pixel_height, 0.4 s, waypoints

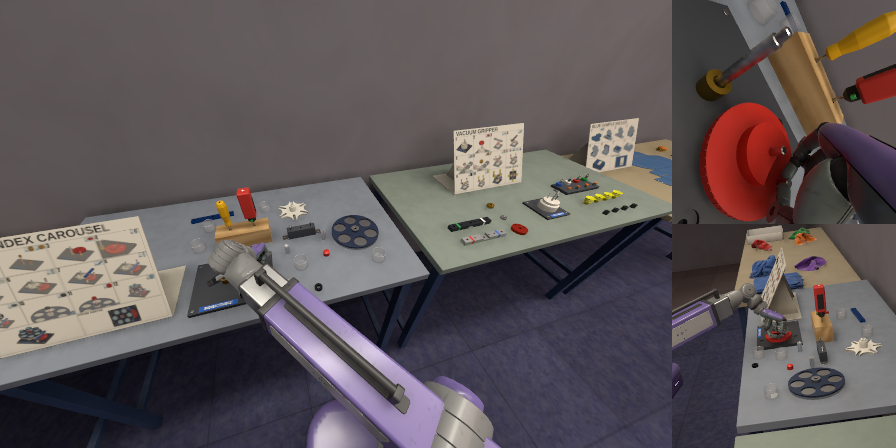R -239 614 456, 37 93 8, -38 7 92, 0, tips 18 37 104, 19 57 104, 7 32 76, -8 29 69, -16 30 60. Base. Camera 644, 0 67 74, 100 0 0

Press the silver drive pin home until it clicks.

R263268033t501504497i501495498m500500496r500500495l500500499 B500500500
